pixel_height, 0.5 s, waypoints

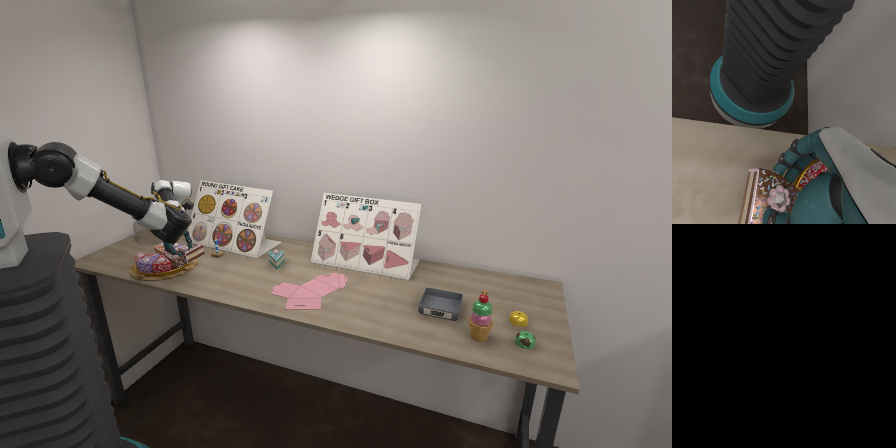R -592 663 1458, 30 94 19, -72 35 -60, 33, tips 14 21 125, 24 69 126, 6 69 125, -10 41 57, -22 42 51. Base. Camera 789, 0 36 93, 100 1 0

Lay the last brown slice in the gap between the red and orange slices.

R172233156503573501485t502522494i499489497m500491497r499501499l500500500 B500500500
